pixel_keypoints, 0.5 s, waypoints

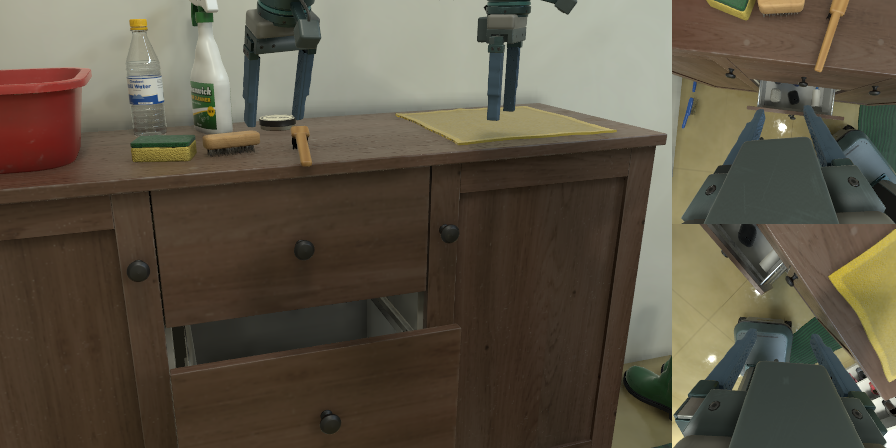R 256 -179 992, 2 94 33, 48 -30 82, 80. L -81 -147 851, -14 74 66, 88 -21 42, 57. Camera 1038, -2 -95 -33

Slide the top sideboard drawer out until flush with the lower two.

R702207437687343436703328442 L478192545495301547442306564
